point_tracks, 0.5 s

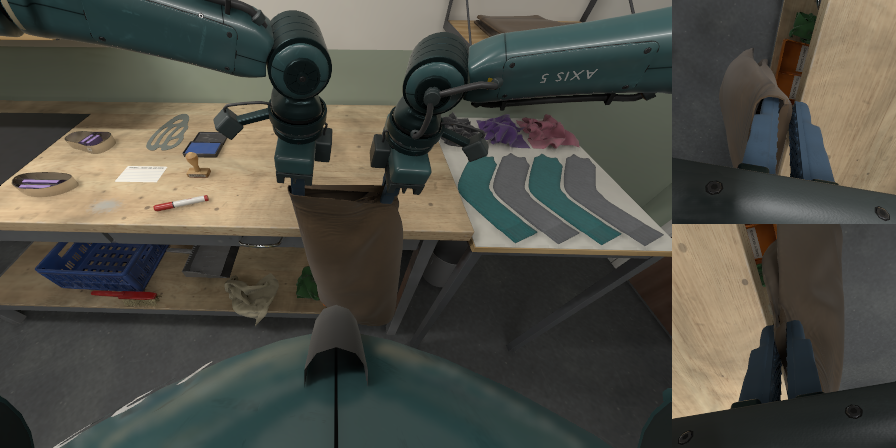R 87 -52 467, -9 50 86, -1 86 -50, 7. L -61 -64 454, -11 50 86, 3 -86 50, 10. Base. Head 0 49. Camera 1183, 0 -66 -75
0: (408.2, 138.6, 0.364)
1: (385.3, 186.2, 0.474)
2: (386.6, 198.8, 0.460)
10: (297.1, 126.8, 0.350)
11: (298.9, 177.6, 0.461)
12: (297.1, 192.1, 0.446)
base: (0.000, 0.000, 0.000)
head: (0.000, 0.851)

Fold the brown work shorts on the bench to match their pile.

0: (393.2, 173.8, 0.438)
1: (378.2, 211.8, 0.544)
2: (379.4, 222.4, 0.530)
10: (300.4, 166.9, 0.428)
11: (302.7, 207.0, 0.534)
12: (301.6, 217.6, 0.520)
head: (0.002, 0.851)
